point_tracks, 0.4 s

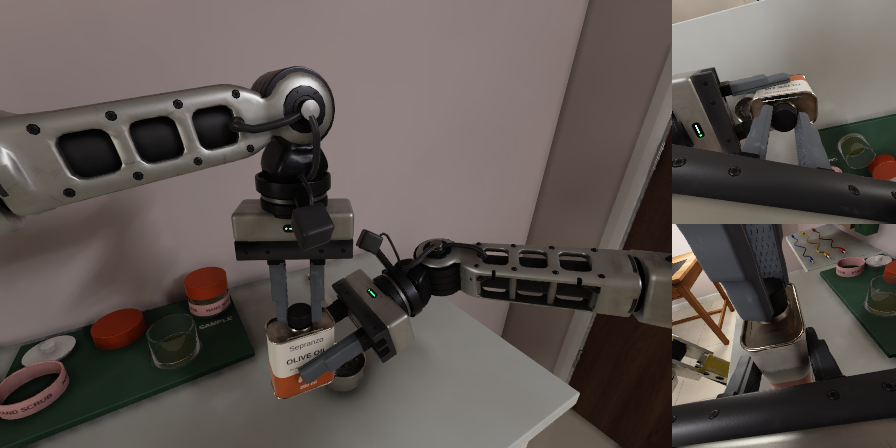R -39 155 370, -85 47 -23, -41 -35 84, 43. L -41 94 344, -1 93 38, -100 1 -5, 26. Base. Camera 426, 0 -92 -38
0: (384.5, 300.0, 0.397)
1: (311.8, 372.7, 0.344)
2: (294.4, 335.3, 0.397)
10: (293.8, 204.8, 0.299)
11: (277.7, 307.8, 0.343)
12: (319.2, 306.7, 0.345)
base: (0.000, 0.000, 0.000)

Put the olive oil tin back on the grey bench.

0: (383.4, 299.2, 0.400)
1: (311.3, 370.1, 0.347)
2: (295.1, 338.7, 0.392)
10: (293.5, 205.6, 0.297)
11: (268.4, 308.1, 0.343)
12: (328.1, 307.6, 0.344)
